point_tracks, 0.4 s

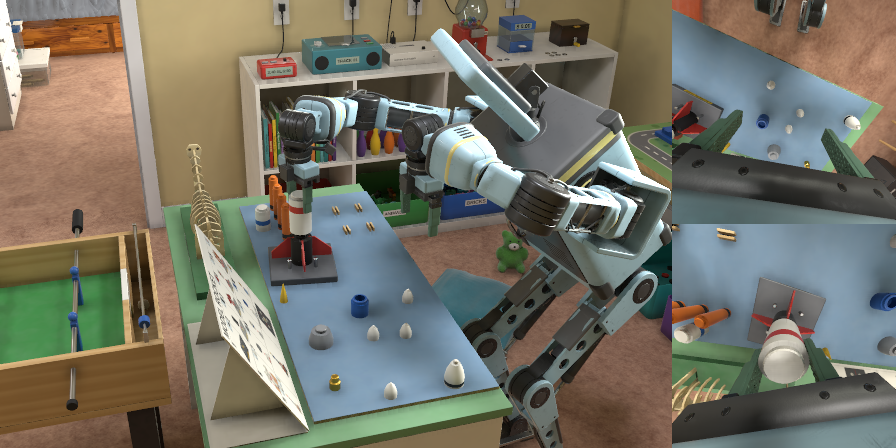R -90 -52 1954, 1 88 48, 60 38 -70, 54. L 185 -11 1746, 0 88 48, 42 44 -79, 110. Base. Camera 1096, 0 -88 -48
0: (297.3, 158.5, 1.896)
1: (290.5, 197.1, 1.980)
2: (307.5, 207.9, 1.928)
10: (420.5, 169.2, 1.688)
11: (433.0, 231.0, 1.695)
12: (403.4, 205.8, 1.798)
base: (0.000, 0.000, 0.000)

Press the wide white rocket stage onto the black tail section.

0: (297.6, 161.9, 1.900)
1: (291.9, 200.9, 1.981)
2: (306.6, 210.3, 1.936)
10: (420.5, 169.3, 1.688)
11: (432.9, 231.0, 1.695)
12: (403.4, 205.8, 1.798)
